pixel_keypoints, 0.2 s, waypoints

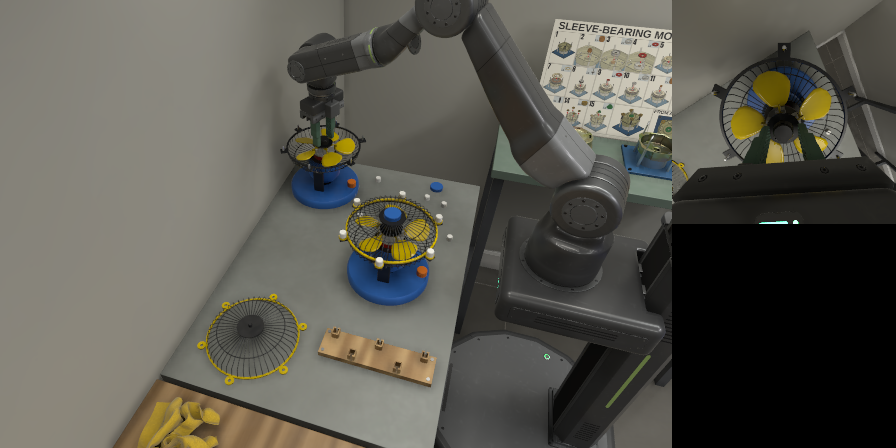R -33 -226 1236, 1 72 69, 68 -52 52, 39. Base. Camera 862, -2 -72 -69

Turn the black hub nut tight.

R485307500484371508489367492 B500500500
